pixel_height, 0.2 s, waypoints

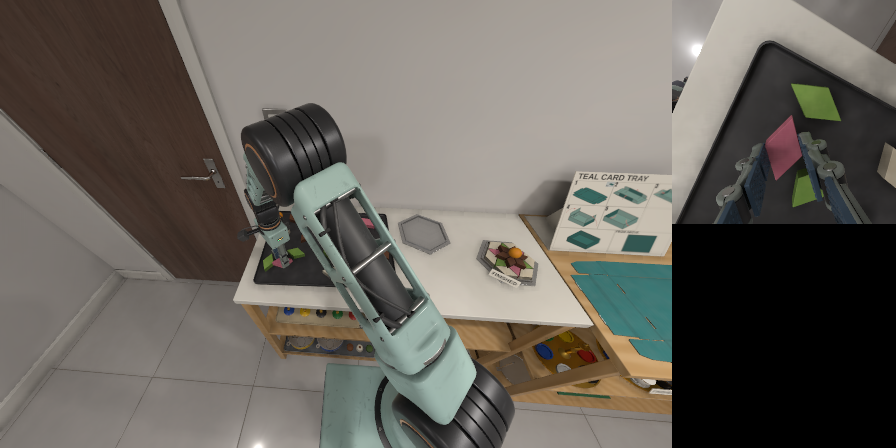R -191 653 447, 0 100 1, -65 -1 76, 34. Base. Camera 714, 0 73 68, 100 0 0

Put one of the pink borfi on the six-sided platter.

R289251085500502500498 B500500500
